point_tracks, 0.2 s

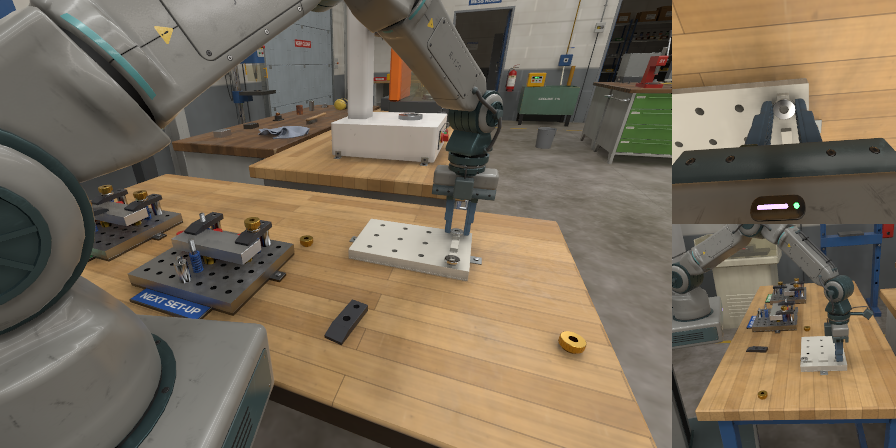R 247 7 659, 3 90 44, 93 14 -35, 25. Base. Camera 342, -3 -90 -44
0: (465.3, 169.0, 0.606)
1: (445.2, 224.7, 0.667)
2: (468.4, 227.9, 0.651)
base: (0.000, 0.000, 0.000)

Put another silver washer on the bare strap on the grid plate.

0: (465.4, 160.7, 0.599)
1: (451.4, 218.6, 0.655)
2: (462.1, 220.0, 0.648)
